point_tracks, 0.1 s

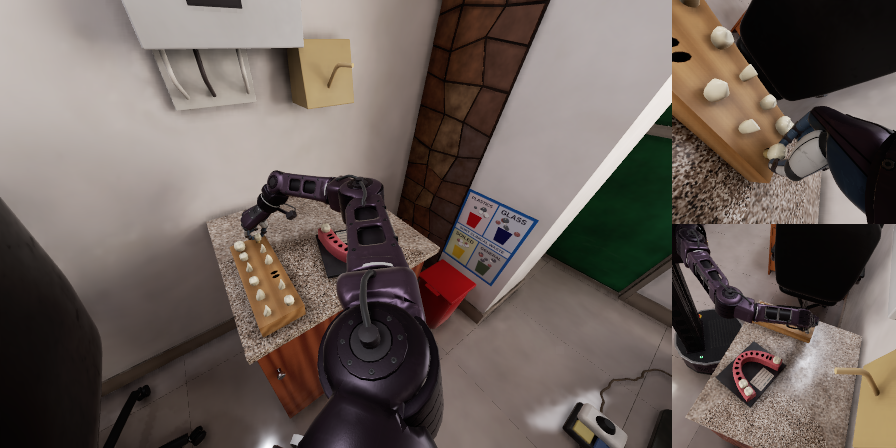R -249 37 705, -15 60 79, -85 34 -41, 9, tips 13 24 104, 13 54 105, 6 37 55, -8 33 49, -18 33 44. Base. Head -69 39. Camera 542, 0 -78 -63
0: (250.2, 210.4, 0.610)
1: (260.4, 233.2, 0.710)
2: (251.4, 236.5, 0.699)
3: (0.013, 0.024, 0.104)
4: (0.013, 0.054, 0.105)
5: (0.006, 0.037, 0.055)
6: (-0.008, 0.033, 0.049)
7: (-0.018, 0.033, 0.044)
base: (0.000, 0.000, 0.000)
head: (-1.197, 0.679)

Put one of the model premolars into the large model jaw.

0: (247.4, 200.1, 0.588)
1: (257.0, 225.7, 0.687)
2: (250.4, 227.9, 0.679)
3: (0.014, 0.036, 0.101)
4: (0.015, 0.042, 0.101)
5: (0.006, 0.037, 0.054)
6: (-0.008, 0.034, 0.048)
7: (-0.018, 0.034, 0.043)
base: (0.000, 0.000, 0.001)
